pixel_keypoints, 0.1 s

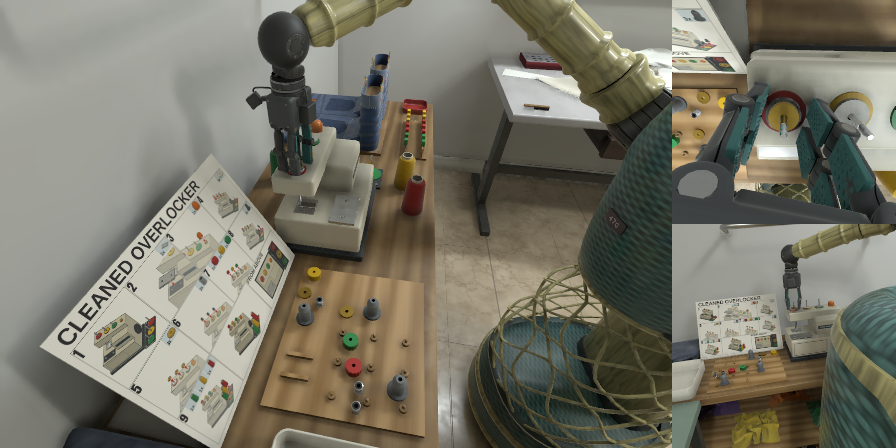R -86 -137 756, 1 75 66, 45 -60 67, 39. Base. Camera 617, 0 -75 -66

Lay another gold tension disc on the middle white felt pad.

R453320498 B500500500
